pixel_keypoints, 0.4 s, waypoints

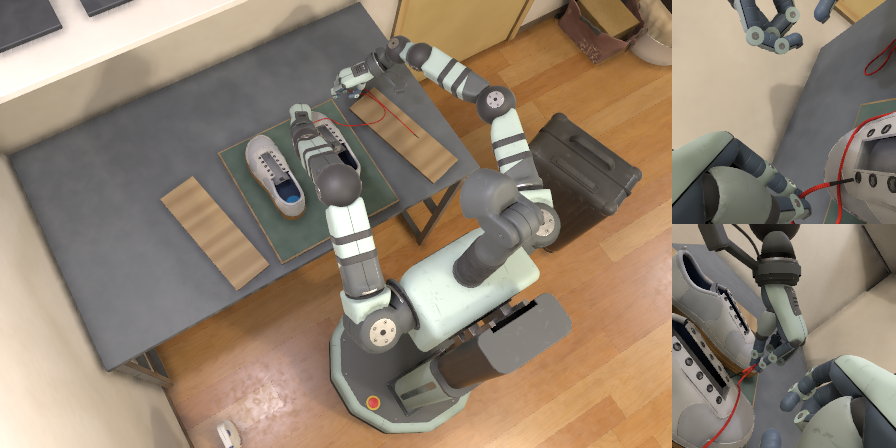R 19 -343 1566, -34 44 83, -90 12 -42, 10, tips 15 23 91, 14 56 92, 5 36 62, -8 34 56. L -97 -276 1578, -20 11 97, 4 99 -10, 0, tips 13 -34 106, 14 -43 105, 5 -37 56, -8 -35 50. Base. Camera 2260, 6 -35 -94

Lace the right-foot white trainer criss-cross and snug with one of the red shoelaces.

R522267500512310501500311499t500499500i500501499m500500500r500500500 L471330502t501490497i501507498m500500500r500500500 B500500500
